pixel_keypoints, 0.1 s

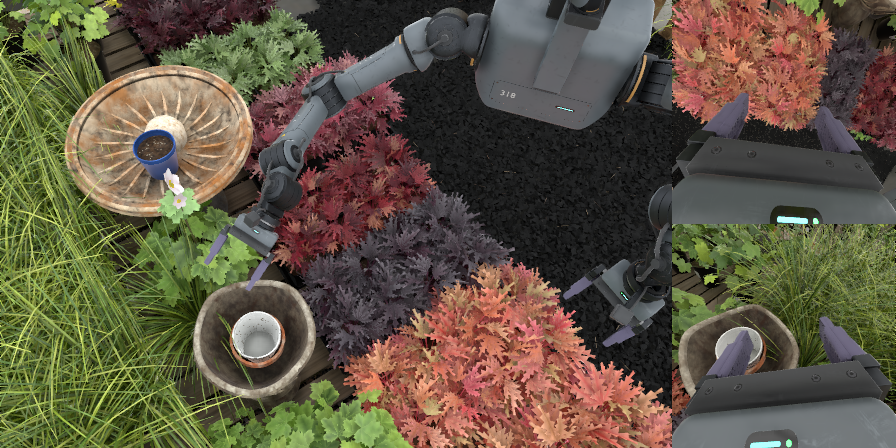R -230 104 1259, -54 84 4, -84 -54 -6, 94. L 465 166 1051, -27 52 81, -56 -77 31, 94. Camera 2287, 0 -50 -87

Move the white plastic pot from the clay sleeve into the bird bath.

R436531502427618507385574513 L799592500732597500775673500
